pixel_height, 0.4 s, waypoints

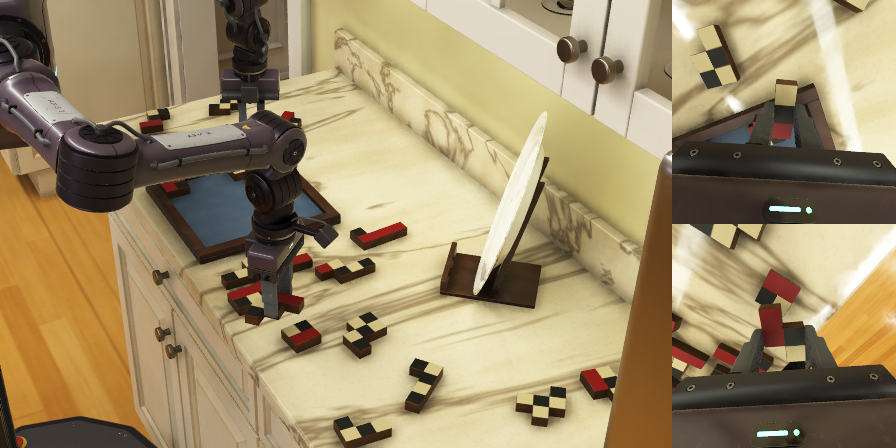R -87 1017 1316, 1 100 0, -35 0 -94, 46. L -164 1018 1873, 0 100 0, 100 0 1, 22. Base. Camera 1096, 0 55 83, 100 0 0

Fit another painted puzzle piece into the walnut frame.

R245264080500427501489 L263156079499472499489 B500500500
